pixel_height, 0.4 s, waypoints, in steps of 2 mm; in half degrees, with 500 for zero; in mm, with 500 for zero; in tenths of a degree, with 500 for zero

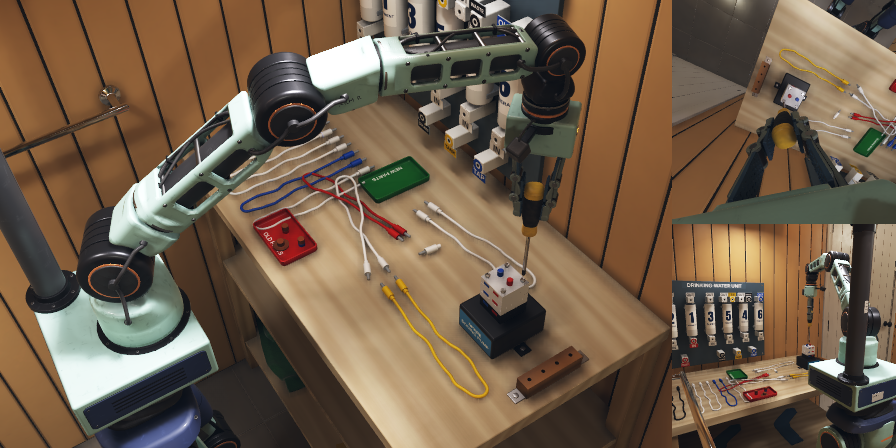R 228 867 892, -1 100 0, -94 -1 33, 28. Base. Camera 2037, -6 70 71, 100 9 0

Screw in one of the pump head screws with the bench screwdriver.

R531204583500403499472 B500500500
